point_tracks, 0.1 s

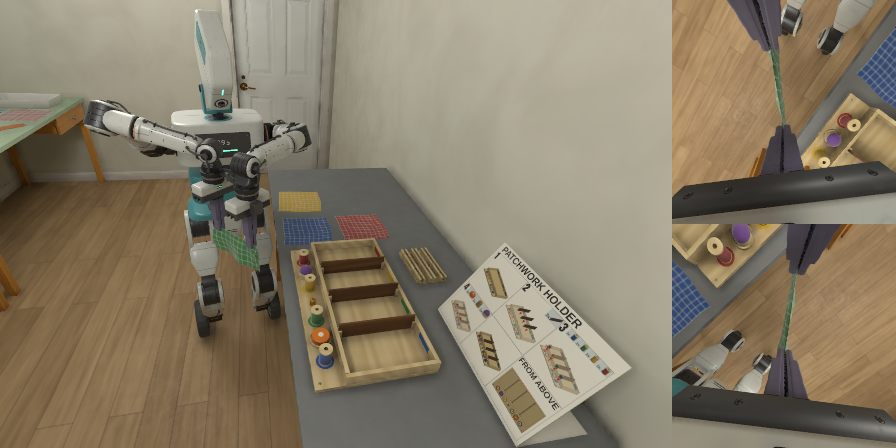R -384 6 1130, -7 84 53, -58 40 -71, 2. L -263 59 1062, -7 84 54, 58 -40 71, 2. Base. Camera 803, 7 -84 -53
0: (214.6, 192.5, 1.066)
1: (221.5, 223.5, 1.138)
2: (216.0, 226.2, 1.123)
10: (247.6, 208.7, 0.997)
11: (252.9, 240.6, 1.069)
12: (247.5, 243.7, 1.054)
base: (0.000, 0.000, 0.000)

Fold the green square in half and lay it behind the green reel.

0: (214.6, 192.4, 1.067)
1: (221.8, 223.3, 1.139)
2: (215.6, 226.3, 1.122)
10: (247.7, 208.6, 0.997)
11: (252.7, 240.6, 1.068)
12: (247.8, 243.5, 1.054)
base: (0.000, 0.000, -0.068)
